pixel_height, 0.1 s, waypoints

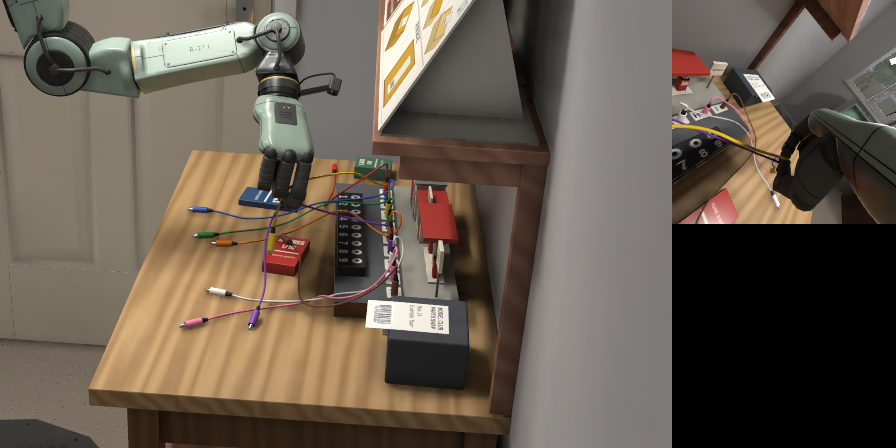R -45 727 1549, -14 98 -12, 23 -9 -97, 0, tips 23 47 129, 27 61 131, 8 54 76, -13 52 68. Camera 866, 2 44 90, 100 -5 0

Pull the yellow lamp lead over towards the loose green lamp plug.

R268194151500493501500t500506497i500494496m500500500r500500500
